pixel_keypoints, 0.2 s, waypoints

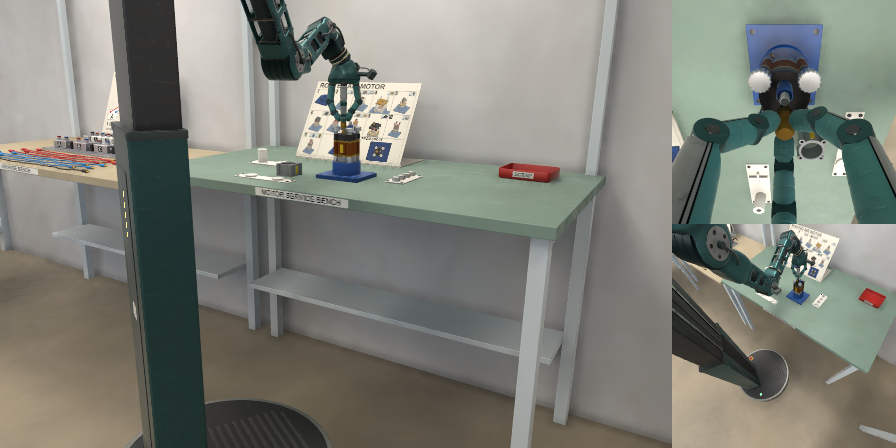R 23 -312 1661, 0 96 26, -88 12 -45, 11, tips 0 -13 152, 12 7 152, -13 7 152. Base. Camera 1166, 0 -96 -26

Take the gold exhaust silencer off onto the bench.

R507267496511331494504332498t500510495i485492491m515491491 B500500500
